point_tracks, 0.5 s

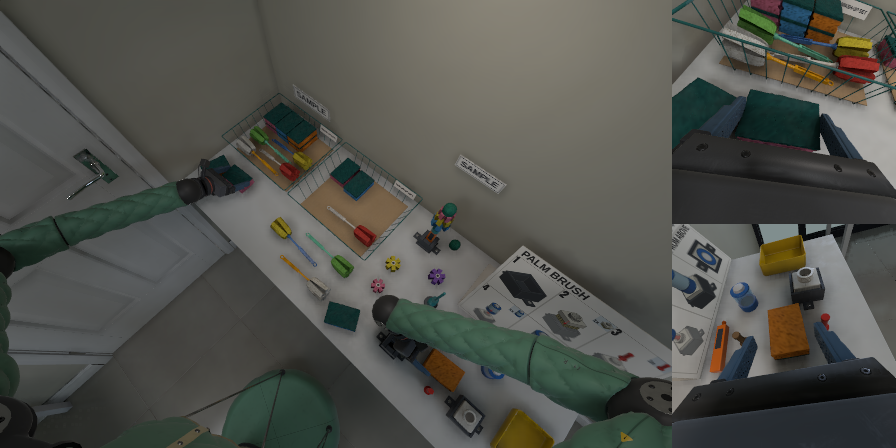R 276 377 870, 66 70 28, -63 72 -30, 80. L -381 -184 1185, 56 -37 75, 77 58 -29, 101. Base. Camera 1040, -3 -41 -91
0: (407.6, 331.1, 0.836)
1: (442.3, 341.9, 0.885)
2: (423.2, 371.9, 0.855)
10: (208.7, 183.6, 1.095)
11: (246.4, 183.5, 1.167)
12: (225.2, 166.8, 1.202)
base: (0.000, 0.000, 0.000)

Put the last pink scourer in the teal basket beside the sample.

0: (407.7, 331.2, 0.836)
1: (442.3, 342.0, 0.885)
2: (423.3, 371.9, 0.855)
10: (203.4, 176.3, 1.052)
11: (241.9, 176.0, 1.126)
12: (221.8, 160.3, 1.157)
